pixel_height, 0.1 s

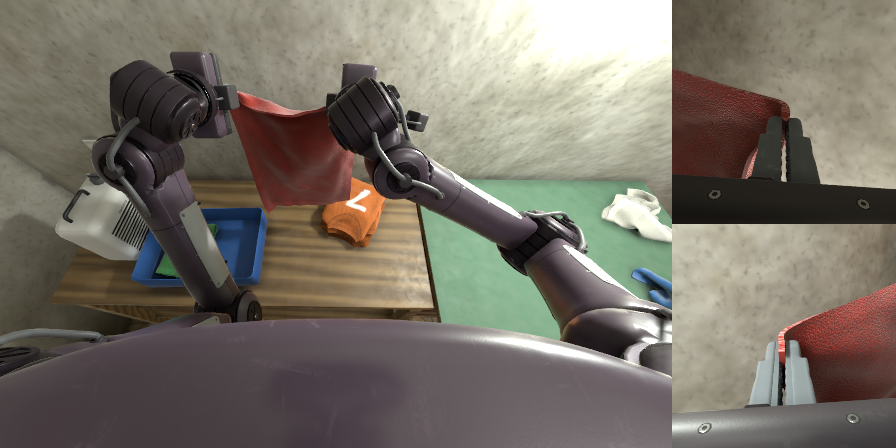R 28 296 436, -2 49 87, -8 87 -49, 3. L -198 281 437, 0 49 87, 0 -87 49, 3. Base. Head 0 60. Camera 780, 0 87 50, 100 0 0

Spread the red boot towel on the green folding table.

R349096492498498494497 L225094497500500500497 B500500500 E500500
